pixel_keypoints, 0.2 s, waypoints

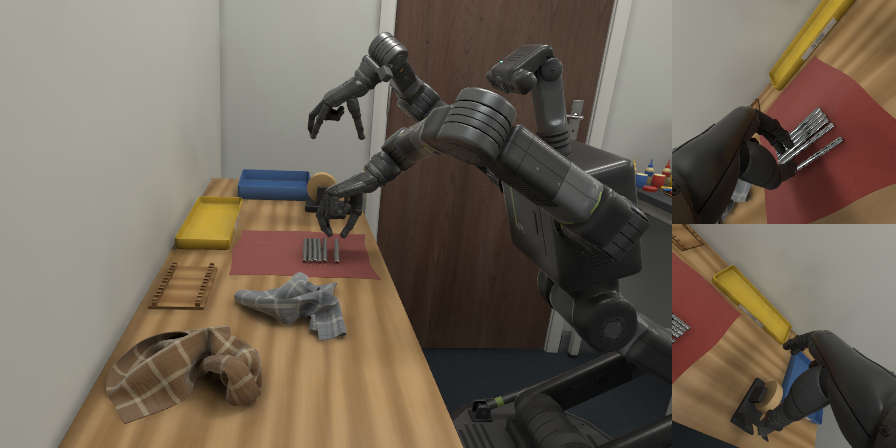R 3 -218 1310, -7 88 47, -100 -3 -9, 96, tips 15 -12 123, 24 105 124, 6 106 125, -10 39 71, -22 38 65. L 2 15 1152, -18 98 10, 98 17 8, 15, tips 15 -32 124, 23 -62 126, 6 -62 126, -10 -40 66, -22 -39 60. Base. Camera 1231, 6 -95 -32

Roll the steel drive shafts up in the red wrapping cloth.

R504291501524366500477363500t500500500i500498501m500500500r500501495l501501494 L510426500510511500491507500t500500500i500499500m500499500r500500499l500500500 B500500500
